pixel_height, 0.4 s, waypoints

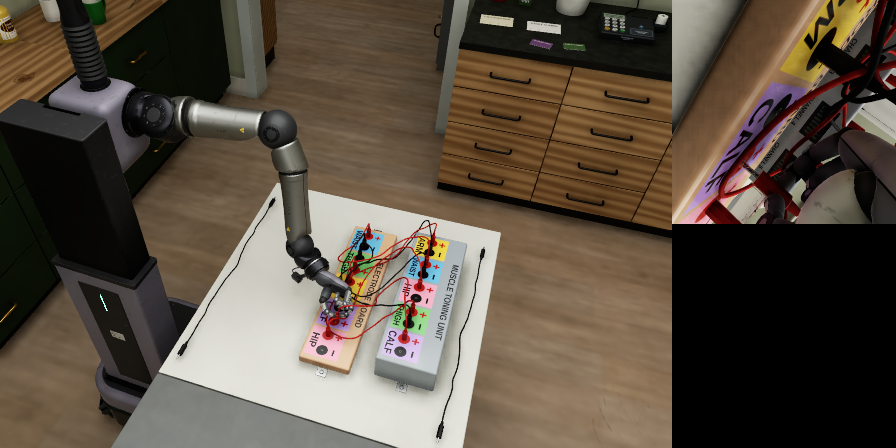R 12 1128 843, 0 36 -93, 99 14 5, 0, tips 16 30 90, 15 47 92, 5 38 53, -8 36 46. Base. Camera 1185, 0 69 72, 100 -1 0

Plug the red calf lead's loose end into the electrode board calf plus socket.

R336318052499500499500t503524483i506476480r500500500
